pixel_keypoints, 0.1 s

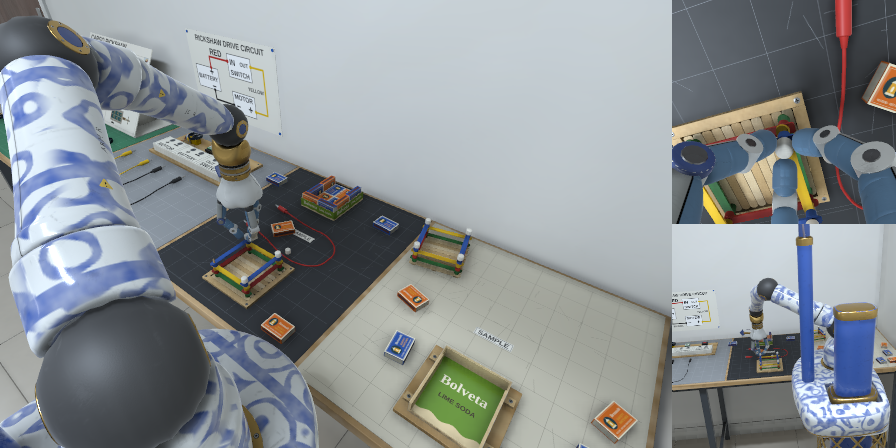R -197 19 879, 0 79 61, 99 -7 8, 14, tips 0 -15 146, 14 8 146, -12 8 146. Base. Camera 614, 0 -79 -61

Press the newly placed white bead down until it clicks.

R402442500401512499419510500t500498500i501501500m498501500 B500500500
